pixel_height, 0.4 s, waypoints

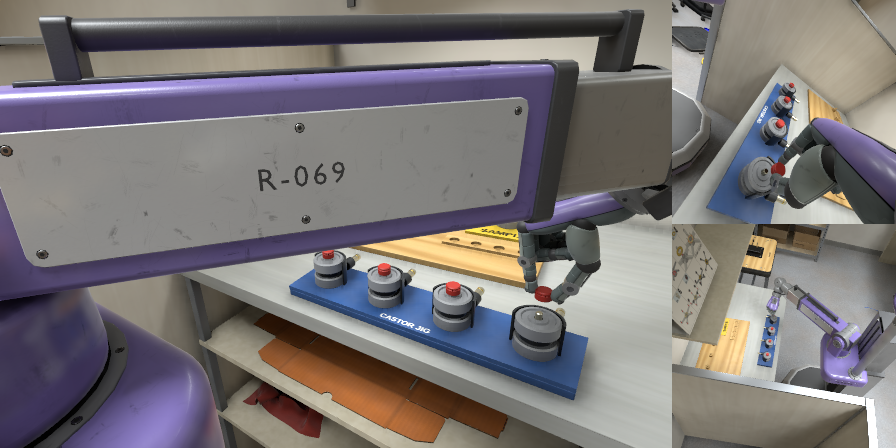R 228 265 402, 0 100 0, -69 0 72, 0, tips 15 34 122, 16 62 122, 7 32 70, -8 29 64, -17 31 57. Base. Camera 365, -3 39 92, 100 7 0

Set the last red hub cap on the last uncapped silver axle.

R542295093t501509497i501492498m500500501r500500498l501500502 B500500500
